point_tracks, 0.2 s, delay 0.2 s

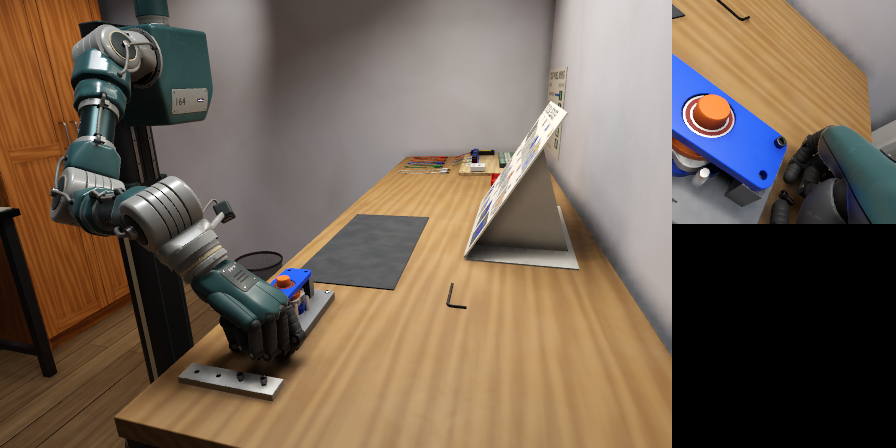R -91 172 552, 6 95 31, 95 4 -30, 8, tips 18 30 106, 18 63 108, 6 43 74, -10 40 66, -22 39 60. Base. Camera 318, -6 -95 -30
0: (253.5, 271.7, 0.515)
1: (254.5, 355.8, 0.556)
2: (274.4, 358.7, 0.547)
3: (0.018, 0.030, 0.106)
4: (0.018, 0.063, 0.108)
5: (0.006, 0.043, 0.074)
6: (-0.010, 0.040, 0.066)
7: (-0.022, 0.039, 0.060)
base: (0.000, 0.000, 0.000)

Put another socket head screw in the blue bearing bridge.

0: (253.5, 272.2, 0.515)
1: (257.1, 356.6, 0.555)
2: (271.4, 358.8, 0.549)
3: (0.018, 0.035, 0.106)
4: (0.019, 0.057, 0.108)
7: (-0.021, 0.039, 0.060)
